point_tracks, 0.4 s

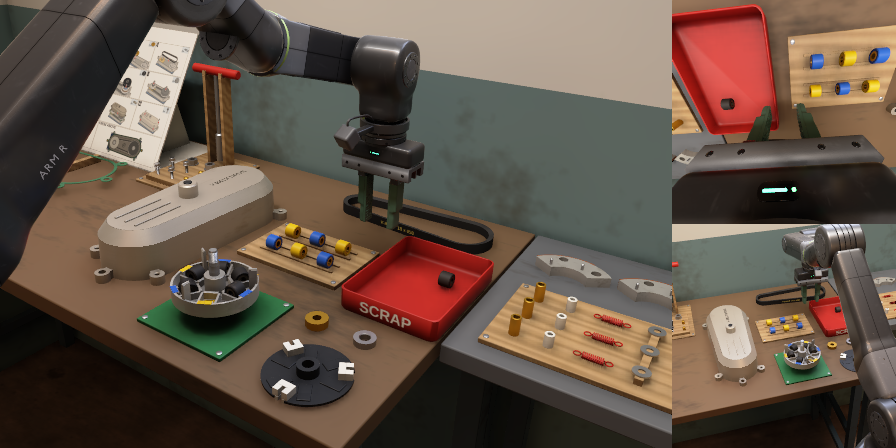R 65 -12 969, -2 90 43, -83 -26 50, 36. Camera 497, 2 -90 -43
0: (382.7, 138.6, 0.917)
1: (394.5, 219.9, 0.955)
2: (362.5, 210.5, 0.983)

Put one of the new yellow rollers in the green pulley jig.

0: (348.1, 148.0, 0.953)
1: (360.7, 226.1, 0.991)
2: (330.7, 216.8, 1.019)
